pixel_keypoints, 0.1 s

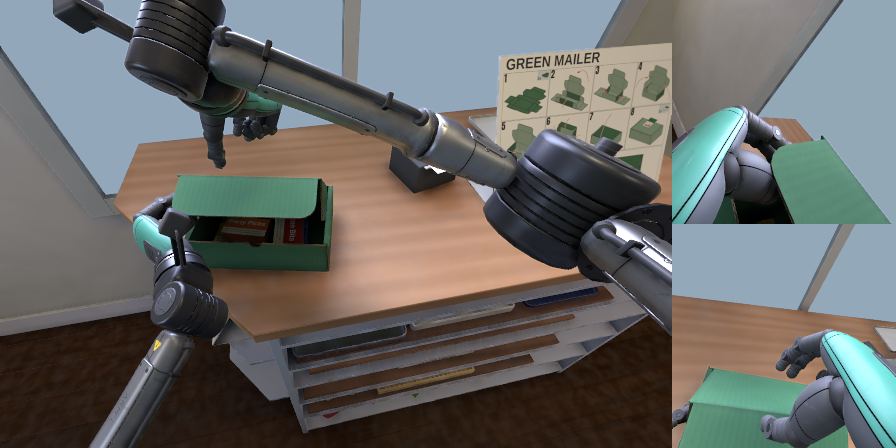R -145 -111 436, -27 53 81, 30 -75 59, 50, tips 15 14 124, 24 79 125, 6 79 125, -10 40 66, -21 39 60. L -244 -34 513, 11 -54 84, 99 16 -2, 0, tips 15 -39 124, 24 -53 125, 6 -52 125, -10 -43 56, -22 -42 51. Base. Head 0 42. Camera 472, 0 -69 -73

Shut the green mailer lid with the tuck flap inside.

R371262533372409514392370515t500500500i500500500r500500500l500500500 L308532511360471510348468510t500486495i499505498m500507496r500500499l501501501 B500500500
